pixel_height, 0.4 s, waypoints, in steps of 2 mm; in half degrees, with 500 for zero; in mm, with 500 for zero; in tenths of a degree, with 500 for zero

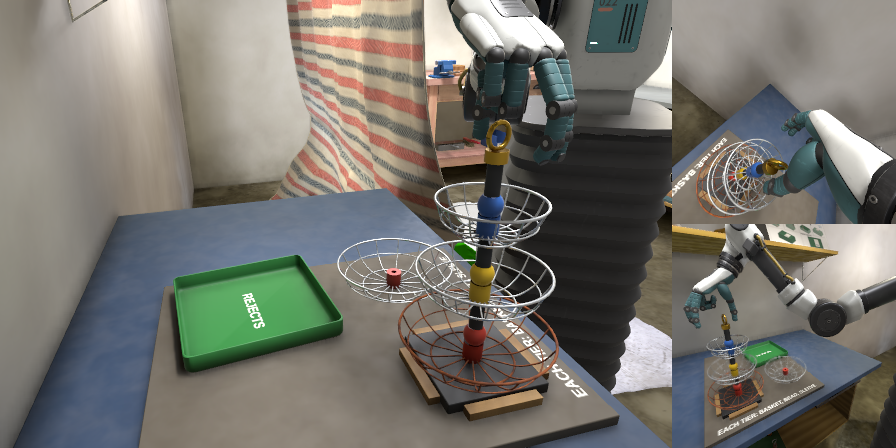R 175 110 461, 0 100 0, 37 0 -93, 83, tips 15 -2 125, 24 96 126, 6 96 126, -10 40 66, -21 39 60. Base. Camera 1290, -1 40 92, 100 2 0

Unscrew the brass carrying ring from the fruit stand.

R514134592500500500499t500500500i500500500m500500500r500500500l500500500 B500500500
